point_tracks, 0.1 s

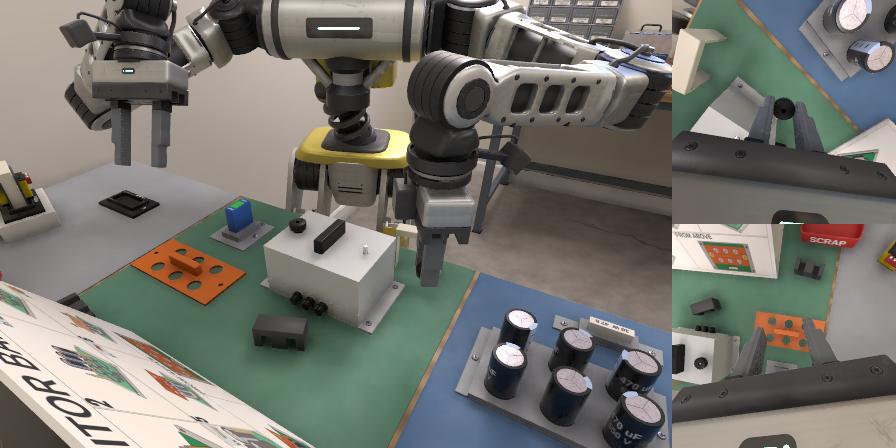R -263 -90 540, -6 99 10, -98 -8 21, 45. L 109 52 481, 2 84 54, -1 54 -84, 24. Base. Camera 408, -2 -84 -54
0: (140.5, 64.7, 0.527)
1: (161.2, 157.6, 0.533)
2: (119.0, 155.5, 0.546)
10: (437.7, 176.2, 0.416)
11: (429.6, 278.5, 0.462)
12: (422.8, 255.2, 0.499)
base: (0.000, 0.000, 0.000)

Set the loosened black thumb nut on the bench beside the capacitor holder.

0: (150.5, 65.5, 0.523)
1: (170.2, 159.4, 0.531)
2: (132.9, 157.2, 0.549)
10: (441.6, 213.9, 0.434)
11: (431.7, 301.9, 0.490)
12: (428.6, 290.6, 0.507)
